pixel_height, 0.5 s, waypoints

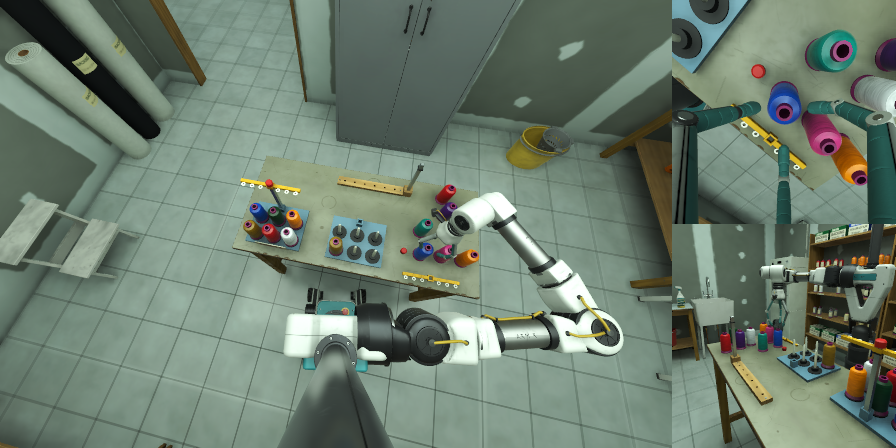R 369 886 250, 0 100 0, 100 0 6, 65, tips 0 -39 200, 34 20 199, -34 19 199. Base. Camera 1033, -1 93 36, 100 1 0

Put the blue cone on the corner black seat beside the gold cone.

R426248094501499500501t500500500i500500500m500500500 B500500500
